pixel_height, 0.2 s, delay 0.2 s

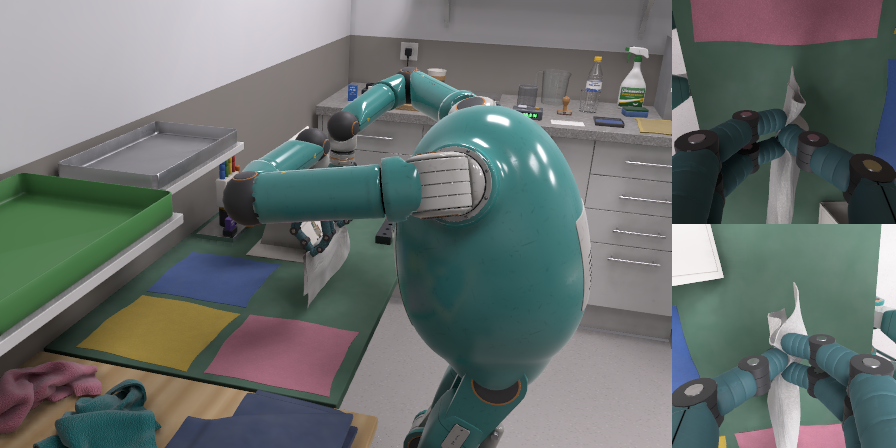R 29 620 1628, 0 100 0, 94 0 -33, 0, tips 0 -6 142, 12 6 144, -12 5 144. L -32 620 1452, 2 100 0, -94 2 33, 0, tips 0 5 142, 12 -6 144, -12 -6 144. Base. Camera 776, 1 36 93, 100 -3 0

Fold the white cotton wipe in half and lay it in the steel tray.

R339219156t500520487i500484492m500484491 L312247155t500480487i500517491m500516491 B500500500
